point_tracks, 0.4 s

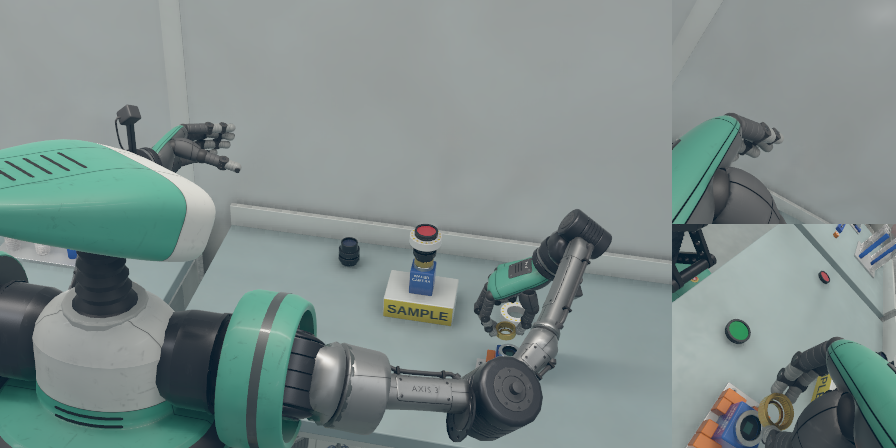R 282 170 1534, 5 79 62, -98 -7 17, 27, tips 15 26 124, 24 68 125, 6 68 125, -10 43 56, -22 42 51. L -170 -122 1497, 96 8 26, 18 57 -81, 96, tips 15 12 123, 21 -106 124, 4 -106 125, -13 -107 122, -28 -104 102. Base. Camera 1126, 1 -82 -57
0: (510.3, 271.3, 1.460)
1: (520.0, 327.4, 1.530)
2: (491.0, 324.9, 1.538)
3: (0.015, 0.026, 0.124)
4: (0.024, 0.068, 0.125)
5: (0.006, 0.068, 0.125)
6: (-0.010, 0.043, 0.056)
7: (-0.022, 0.042, 0.051)
10: (154.2, 139.6, 1.466)
11: (232.7, 165.8, 1.451)
12: (226.6, 129.8, 1.544)
13: (0.015, 0.012, 0.123)
14: (0.021, -0.106, 0.124)
15: (0.004, -0.106, 0.125)
16: (-0.013, -0.107, 0.122)
17: (-0.028, -0.104, 0.102)
base: (0.000, 0.000, 0.000)

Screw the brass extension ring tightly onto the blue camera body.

0: (519.2, 270.8, 1.470)
1: (520.1, 329.9, 1.535)
2: (500.7, 327.6, 1.540)
3: (0.016, 0.033, 0.123)
4: (0.023, 0.064, 0.124)
5: (0.006, 0.063, 0.123)
10: (154.0, 139.6, 1.466)
11: (232.4, 165.8, 1.450)
12: (226.5, 129.8, 1.544)
base: (0.000, 0.000, -0.001)
